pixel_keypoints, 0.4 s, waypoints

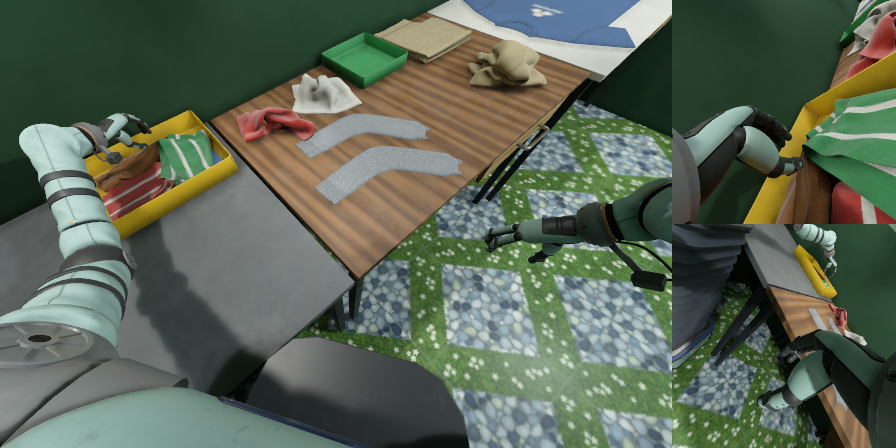R 336 54 465, 6 51 86, -92 -30 24, 61, tips 13 3 105, 18 77 106, 4 77 105. L -515 -232 657, 10 7 99, -8 99 -7, 27, tips 13 -20 104, 18 -59 105, 3 -59 105. Base. Head 14 49. Camera 1287, -5 -50 -86

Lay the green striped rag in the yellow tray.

R720492501700553499650531502t500500500i500499500m500500500 L246325443296383448300353455t500500500i500499500m500500499 B500500500 E499500
